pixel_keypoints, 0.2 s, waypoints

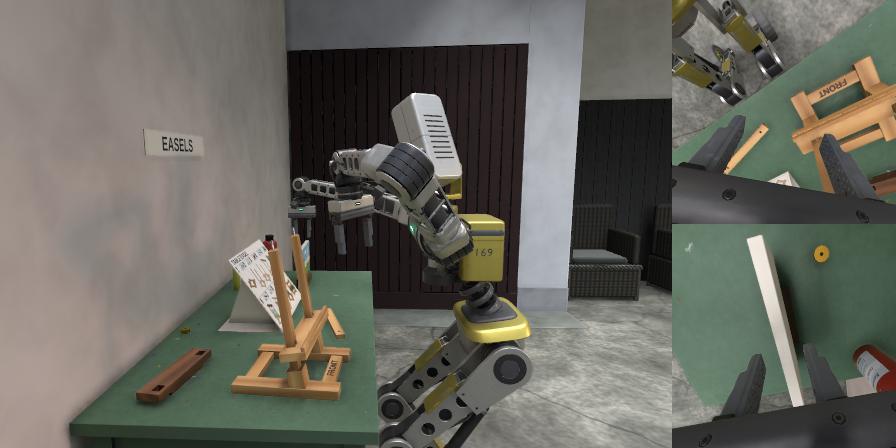R -138 44 1841, 1 99 15, -100 0 7, 40. L 49 54 1111, 11 98 17, -78 19 -60, 78. Base. Camera 1198, -1 -99 -14

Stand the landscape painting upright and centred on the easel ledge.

R465475501473518501459518501 L513460500 B500500500
